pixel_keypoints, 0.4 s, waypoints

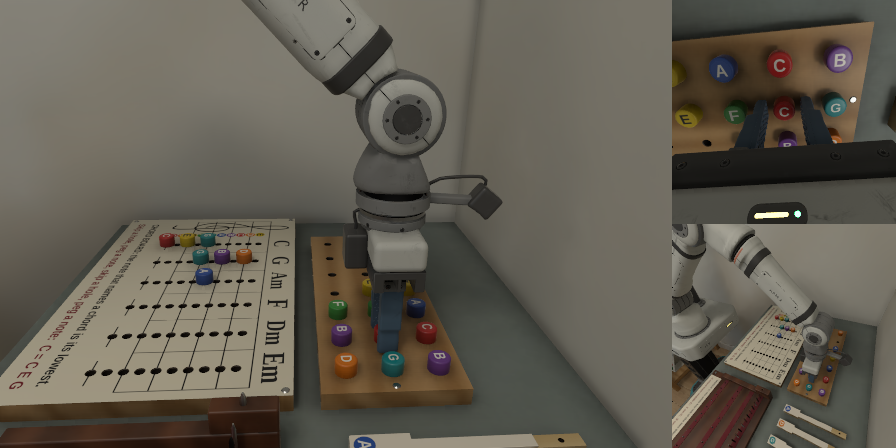R 50 109 516, -2 93 37, 7 37 -93, 34. Camera 305, 2 -93 -37

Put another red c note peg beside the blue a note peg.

R554496500545642481549667521
